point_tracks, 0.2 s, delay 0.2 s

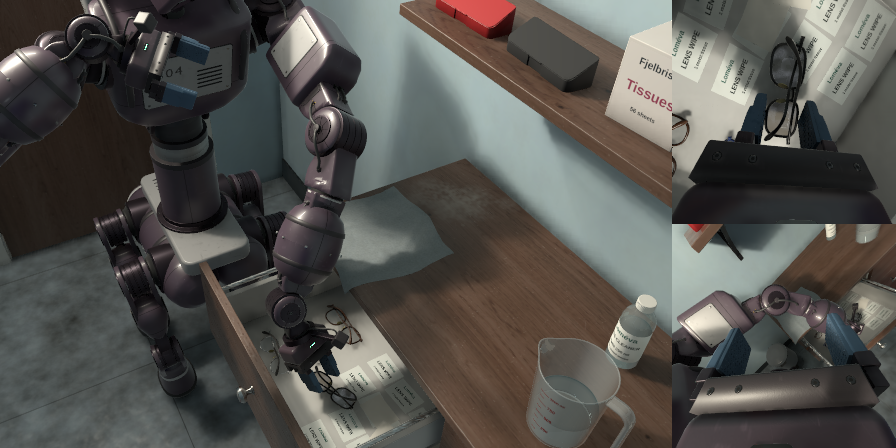R -239 -250 1130, 92 28 27, -10 84 -53, 94. L -28 312 1357, 41 86 30, -66 51 -56, 41. Camera 1826, 1 -74 -67
0: (122.0, 50.1, 1.097)
1: (200.5, 51.3, 1.160)
2: (186.3, 100.1, 1.099)
10: (296.3, 328.5, 1.321)
11: (311.1, 386.5, 1.340)
12: (331.5, 367.3, 1.374)

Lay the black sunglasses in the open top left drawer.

0: (121.9, 50.1, 1.097)
1: (200.4, 51.3, 1.160)
2: (186.3, 100.1, 1.100)
10: (296.4, 338.0, 1.343)
11: (311.4, 394.6, 1.362)
12: (330.7, 376.2, 1.395)
